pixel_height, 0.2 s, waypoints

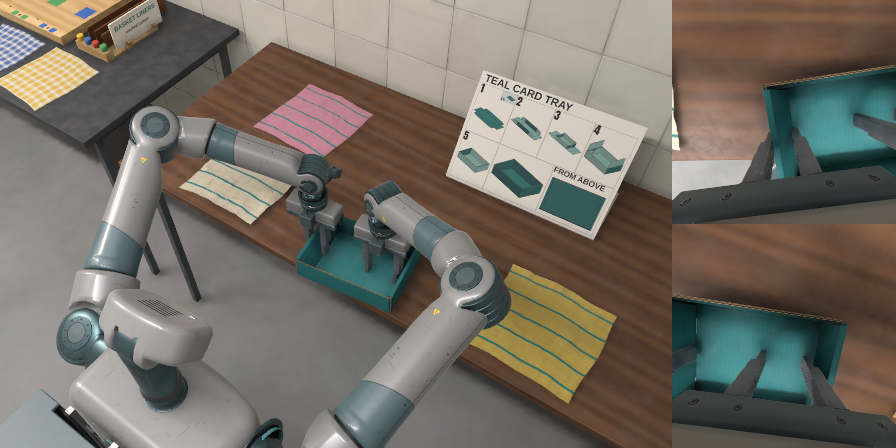R 67 1241 882, 0 100 0, 89 0 -46, 63. L -91 1230 958, 0 100 0, 88 0 -47, 30. Base. Camera 1257, -3 77 64, 100 4 0

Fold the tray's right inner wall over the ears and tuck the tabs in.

R381273006499501500501 L315243027500500499486 B500500500
